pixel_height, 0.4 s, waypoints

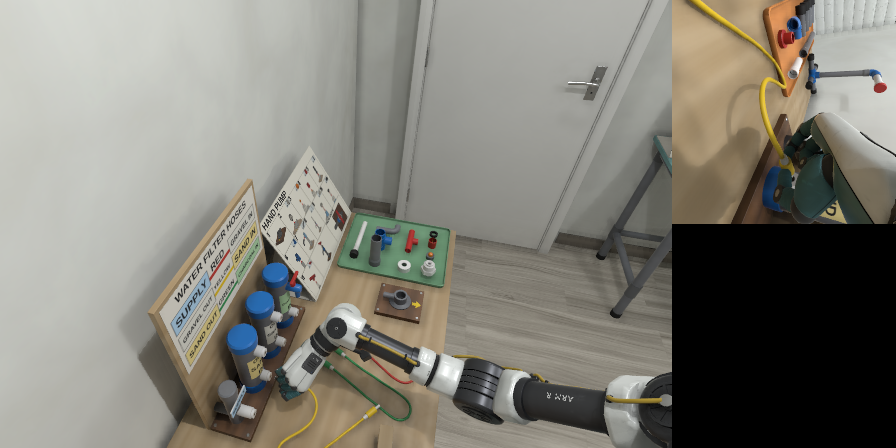R -130 947 490, -64 74 20, -29 0 -96, 3, tips 14 34 106, 18 58 109, 7 45 62, -10 43 56, -22 42 51. Base. Camera 1001, 0 67 74, 100 1 0

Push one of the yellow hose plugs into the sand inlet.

R277379052500500499497t502509495i502489493m500500500r500500500l500500500 B500499500
